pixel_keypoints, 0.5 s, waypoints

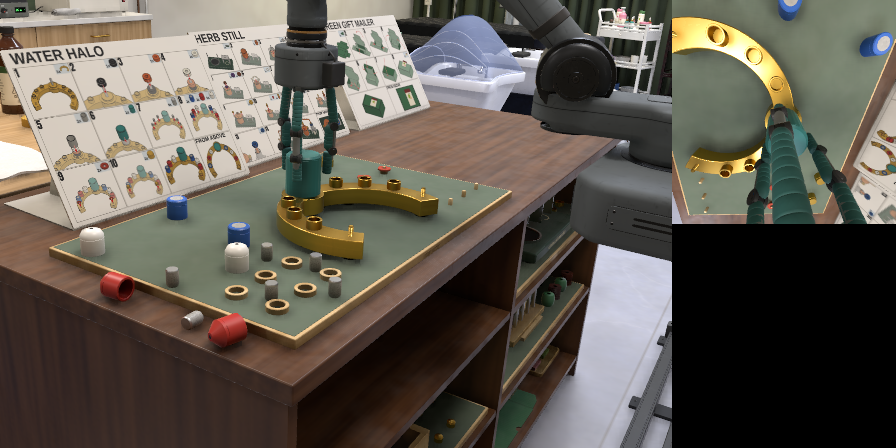R -54 -95 1197, -4 94 35, -95 7 -29, 65. Base. Camera 426, 4 -94 -35

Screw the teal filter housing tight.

R469307500488412498445414502 B500500500
